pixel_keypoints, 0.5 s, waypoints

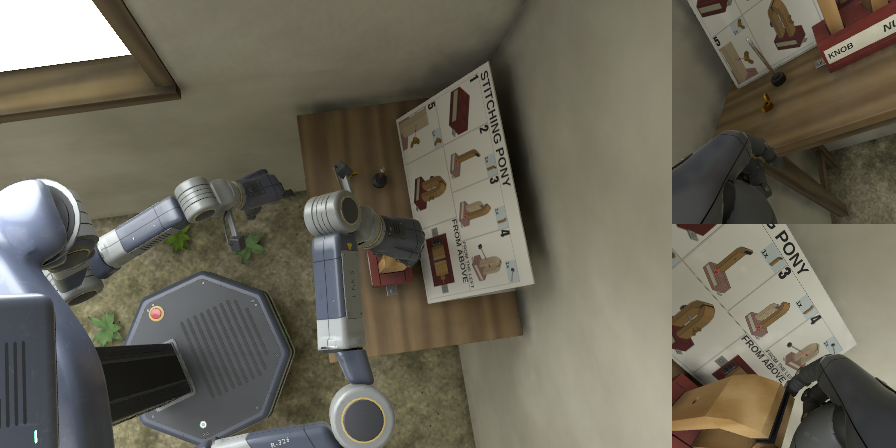R 115 50 1139, 5 45 89, 99 -14 2, 32, tips 19 13 125, 18 75 126, 6 45 63, -10 43 56, -22 41 51. L -141 -40 1355, 5 21 98, -89 46 -6, 55, tips 15 1 124, 15 -94 125, 6 -43 75, -10 -40 66, -21 -39 60. Base. Camera 2169, 0 -18 -98

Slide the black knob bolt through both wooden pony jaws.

R564483477543534479580526479t497491500i499513500m500499506r500499505l501498505 L459401480467453474485431473t500488500i500514500m500500499r500501500l500500498 B500500500
